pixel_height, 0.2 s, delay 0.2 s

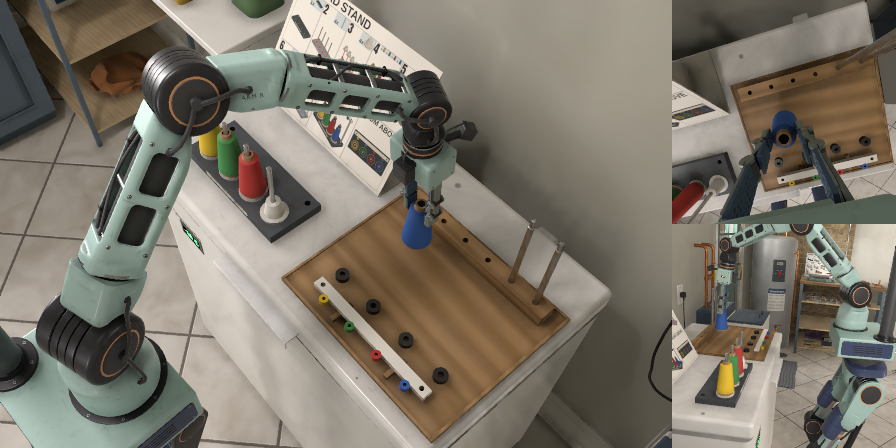R 146 1025 761, 8 100 6, 63 0 -77, 40. Base. Camera 1209, 0 82 58, 100 1 0

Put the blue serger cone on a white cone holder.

R374177226500500501490 B500500500
